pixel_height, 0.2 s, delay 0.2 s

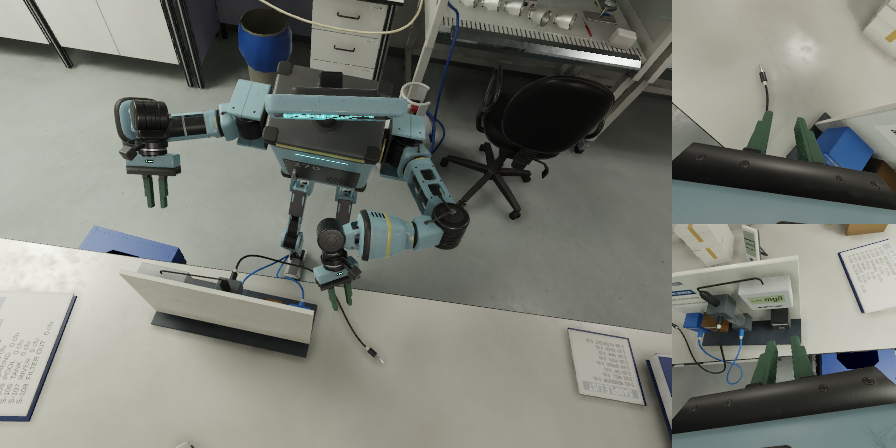R -370 803 523, 1 75 -66, -100 1 -1, 20. L 110 969 337, 22 80 -56, -92 -2 -39, 32. Base. Camera 1123, 8 85 52, 100 -10 0

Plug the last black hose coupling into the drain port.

R156202320 L360327098501474500500 B500500500
